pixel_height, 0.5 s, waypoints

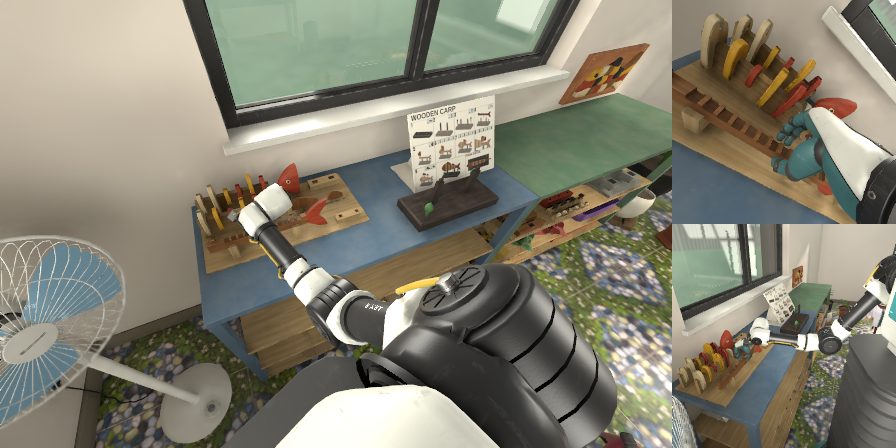R -207 653 557, 0 100 0, -40 0 92, 26, tips 15 27 125, 24 68 125, 6 68 126, -10 40 66, -21 39 60. Base. Head -43 49. Camera 740, 0 76 65, 100 0 0

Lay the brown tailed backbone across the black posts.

R271227076500499500486t499504500i500492500m500489500r500500499l500500500 B500500500
